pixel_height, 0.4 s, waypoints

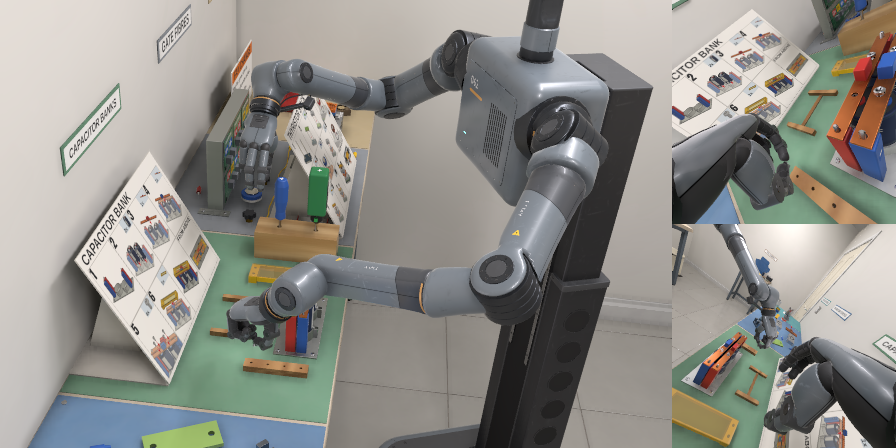R -109 812 1492, -4 98 -21, -18 -21 -96, 59, tips 17 9 124, 27 84 125, 6 84 125, -13 40 66. L -96 995 1178, -3 100 4, 81 5 -58, 0, tips 17 -36 108, 25 -54 109, 6 -44 72, -13 -40 65. Base. Camera 1056, 3 52 85, 100 -6 0

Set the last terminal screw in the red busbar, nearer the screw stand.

R260177244500500500501t500499500i500500500m500500500r500500500 L275298132499491495500t501499499i500501499m500500500r500500500 B500500500
